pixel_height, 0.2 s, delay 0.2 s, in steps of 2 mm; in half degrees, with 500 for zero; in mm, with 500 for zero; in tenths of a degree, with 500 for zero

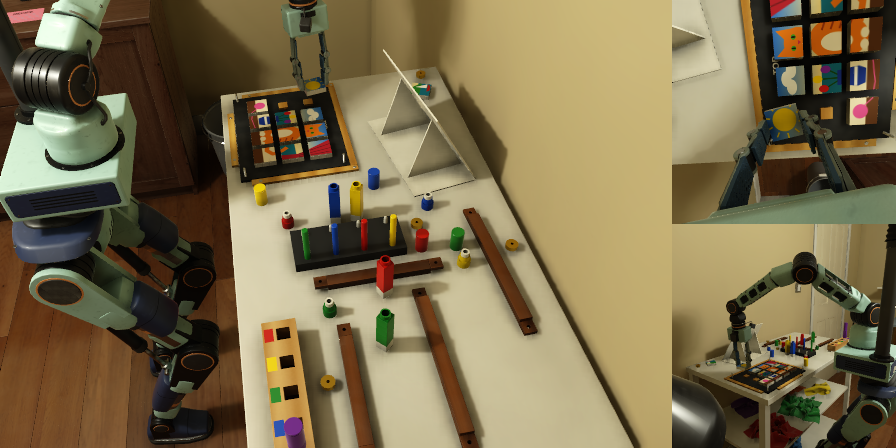R -93 852 1287, 5 99 -13, -94 0 -35, 49. Base. Camera 1730, -3 73 68, 100 4 0

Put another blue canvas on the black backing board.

R306084430499521500492 B500500500
